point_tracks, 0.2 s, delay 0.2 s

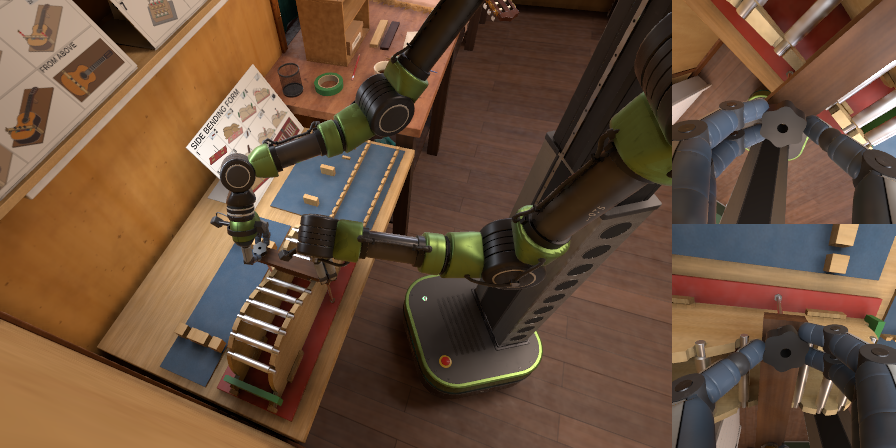R -194 63 983, 12 50 86, 16 -86 48, 26, tips 0 -23 144, 12 20 146, -12 21 146. L -30 107 934, 12 60 79, -35 -72 60, 27, tips 0 23 144, 12 -21 146, -12 -21 146. Base. Camera 1846, -10 -55 -83
0: (243.4, 224.4, 0.880)
1: (256.3, 256.2, 0.972)
2: (260.9, 239.9, 0.994)
3: (0.000, -0.023, 0.144)
4: (0.012, 0.020, 0.146)
5: (-0.012, 0.021, 0.146)
10: (314.2, 238.7, 0.840)
11: (319.2, 259.7, 0.949)
12: (325.6, 275.0, 0.920)
13: (0.000, 0.023, 0.144)
14: (0.012, -0.021, 0.146)
15: (-0.012, -0.021, 0.146)
base: (0.000, 0.000, 0.000)

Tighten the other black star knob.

0: (241.9, 222.9, 0.882)
1: (252.7, 251.6, 0.979)
2: (263.7, 244.4, 0.986)
3: (0.000, -0.021, 0.143)
4: (0.012, 0.018, 0.145)
5: (-0.012, 0.019, 0.146)
10: (316.7, 238.7, 0.838)
11: (325.9, 261.2, 0.942)
12: (319.6, 272.2, 0.925)
13: (0.000, 0.020, 0.144)
14: (0.012, -0.018, 0.145)
15: (-0.012, -0.019, 0.145)
